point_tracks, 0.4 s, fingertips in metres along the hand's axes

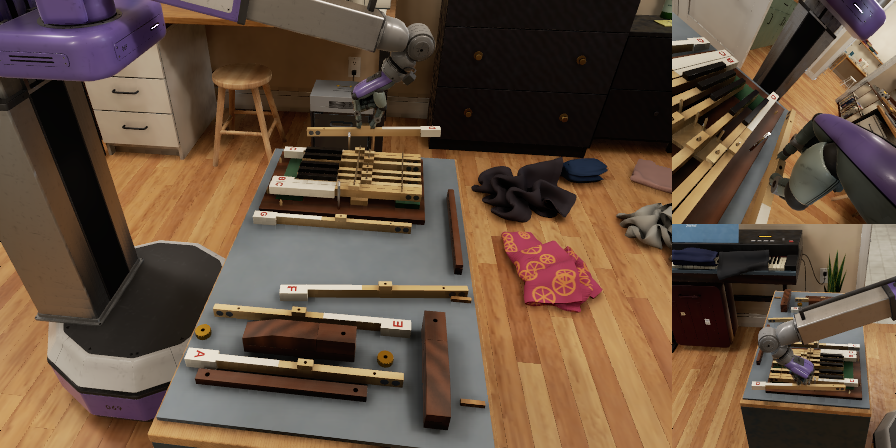R 76 -255 1243, 0 79 61, -99 -7 10, 2, tips 14 32 121, 17 65 123, 7 32 71, -8 29 65, -17 31 57. Base. Camera 663, 0 -79 -61
0: (366.8, 75.9, 1.170)
1: (369.3, 122.3, 1.242)
2: (360.7, 121.9, 1.244)
3 thumb: (0.014, 0.032, 0.121)
4 index: (0.017, 0.065, 0.123)
5 middle: (0.007, 0.032, 0.071)
6 ring: (-0.008, 0.029, 0.065)
7 little: (-0.017, 0.031, 0.057)
base: (0.000, 0.000, 0.000)

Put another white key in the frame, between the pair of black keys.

0: (362.3, 55.6, 1.160)
1: (365.0, 104.1, 1.230)
2: (357.5, 102.8, 1.237)
3 thumb: (0.017, 0.050, 0.114)
4 index: (0.019, 0.043, 0.117)
5 middle: (0.007, 0.032, 0.070)
7 little: (-0.016, 0.031, 0.057)
